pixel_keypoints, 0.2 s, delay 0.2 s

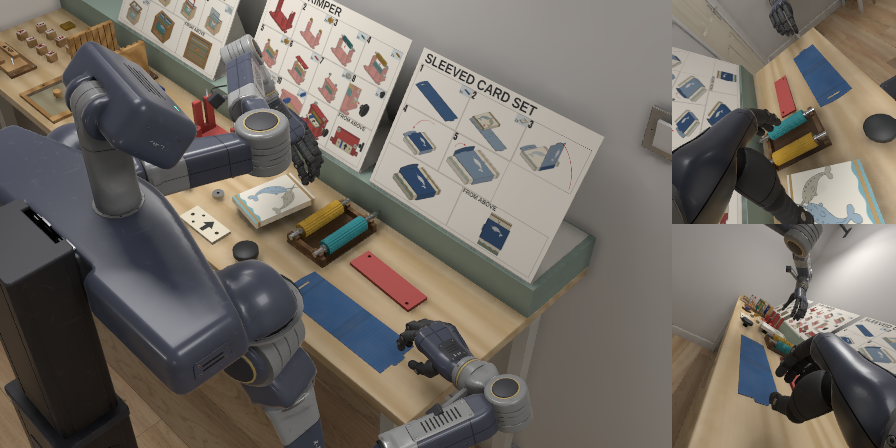R 128 227 1495, -37 26 89, -40 -91 10, 20, tips 15 29 124, 21 64 125, 4 64 125, -12 65 122, -27 67 109. L -108 -117 1757, 0 74 67, -75 -44 49, 96, tips 15 19 119, 21 -113 120, 4 -114 122, -13 -114 118, -28 -111 98. Base. Camera 2067, -1 -74 -67

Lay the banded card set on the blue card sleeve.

R595684519564710517551677513i500500500m500500500r500500500l500500500 L433351531422400533450443526t500500500i500500501m500501500r500500500 B500500500
